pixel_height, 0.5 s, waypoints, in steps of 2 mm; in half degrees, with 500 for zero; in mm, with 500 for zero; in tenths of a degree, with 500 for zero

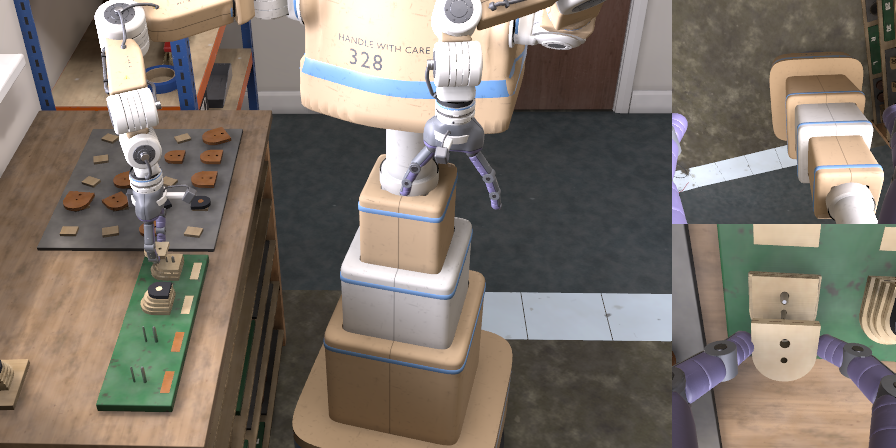R -381 1144 1419, -1 100 0, -5 0 -100, 38, tips 0 -27 146, 0 28 146. L 155 899 1231, 0 100 0, -96 0 29, 126, tips 0 75 146, 0 -74 147. Base. Camera 2022, -2 61 79, 100 3 0

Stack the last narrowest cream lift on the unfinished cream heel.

R169251433500500500485t500506499i500491498 L450194561500500500500 B500500500
